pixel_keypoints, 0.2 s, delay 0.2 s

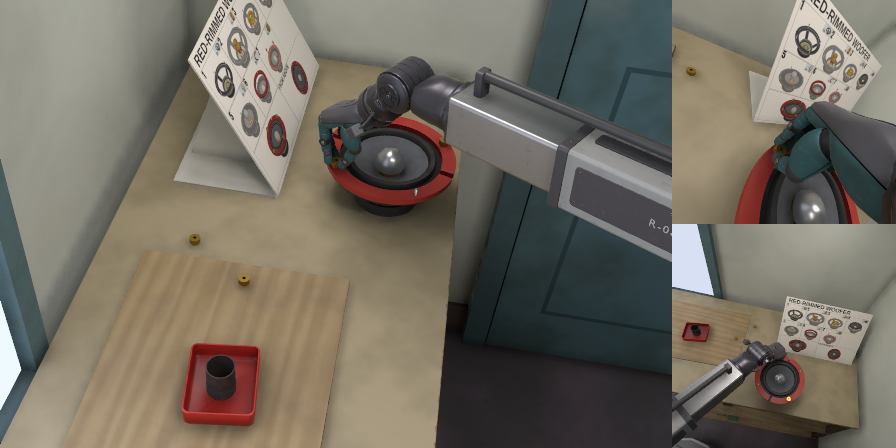R 2 -108 1470, -6 73 68, -70 -52 49, 8, tips 15 37 121, 23 60 122, 6 60 122, -8 28 66, -17 31 57. Base. Camera 1059, 7 -72 -70

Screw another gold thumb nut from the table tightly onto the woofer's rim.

R504314499498407500500395500t503519491i498490497m500492496r500500497l500500501
